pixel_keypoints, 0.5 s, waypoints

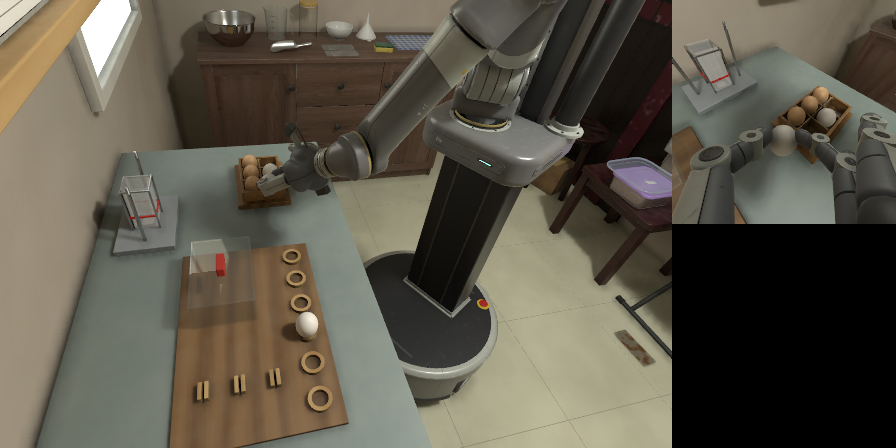R -151 -108 915, -72 8 69, 54 -55 63, 28, tips 0 -27 176, 30 106 172, 0 24 178, -30 95 177. Base. Camera 676, 7 -74 -67

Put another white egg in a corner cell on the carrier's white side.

R468393584433412583441404570t500510497i500502499m500485495r500500500 B500500500
